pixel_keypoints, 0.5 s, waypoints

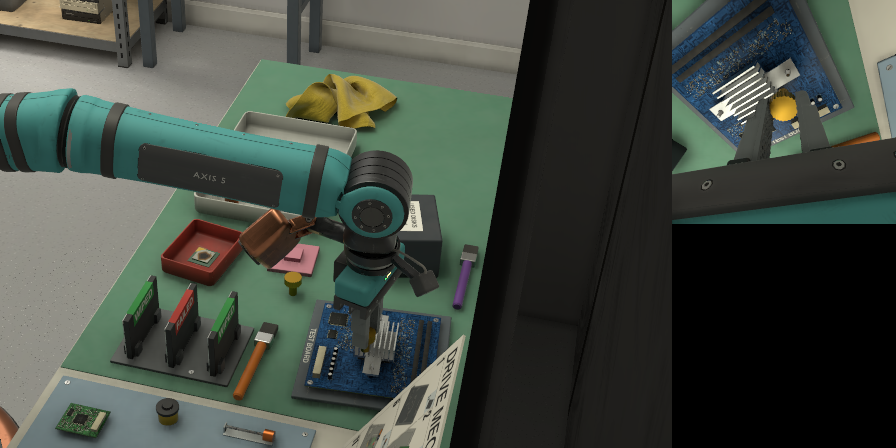R 40 142 1429, -4 79 61, -47 53 -71, 23. Camera 1056, 3 -80 -60

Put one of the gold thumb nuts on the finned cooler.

R541570495538667490534682500
